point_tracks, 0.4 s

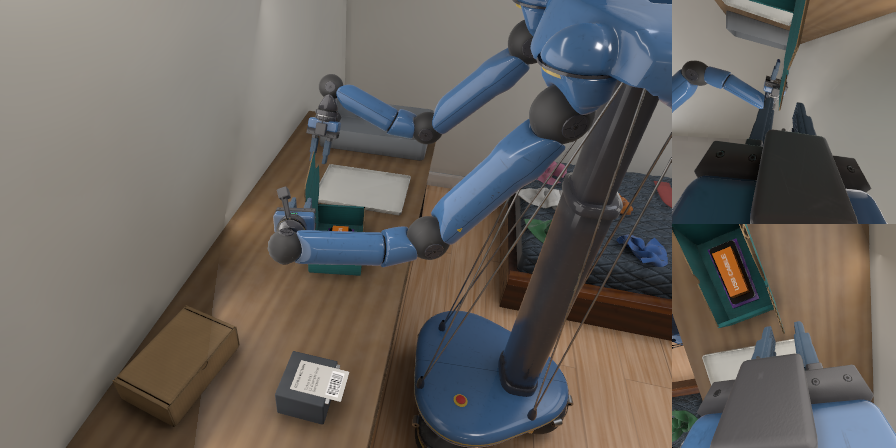R -55 -208 1520, -18 94 28, -96 -23 15, 30. L -89 -51 1236, 10 -45 89, -100 -3 9, 29. Base. Camera 1004, 1 -78 -63
0: (324.2, 119.8, 1.486)
1: (325.1, 159.3, 1.516)
2: (310.2, 156.0, 1.523)
10: (292.5, 224.2, 1.129)
11: (291.2, 203.1, 1.238)
12: (310.0, 203.7, 1.234)
base: (0.000, 0.000, 0.000)

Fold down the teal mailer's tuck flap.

0: (322.8, 125.3, 1.492)
1: (324.3, 164.2, 1.524)
2: (310.9, 162.1, 1.526)
10: (294.8, 219.0, 1.153)
11: (293.8, 198.7, 1.262)
12: (311.2, 199.3, 1.258)
